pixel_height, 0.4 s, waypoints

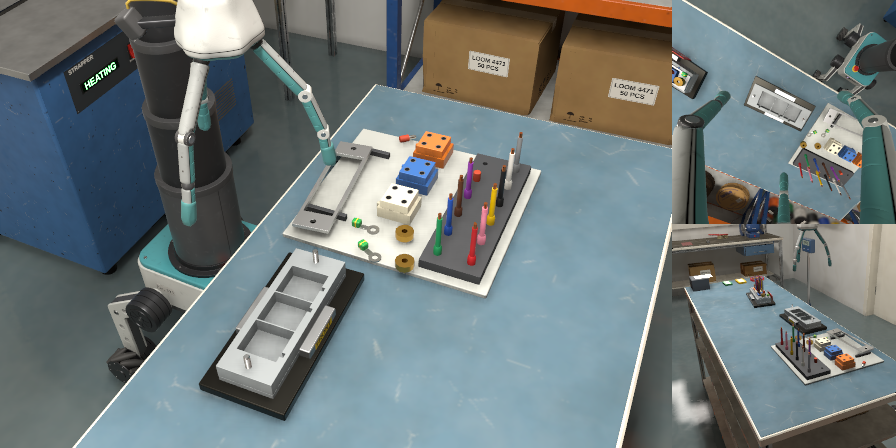R -127 478 636, 0 100 0, 46 0 89, 175, tips 0 -96 200, 83 48 200, -83 48 200. Base. Camera 754, -3 67 74, 100 5 0

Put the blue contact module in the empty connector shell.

R239162275500500500500 B500522500
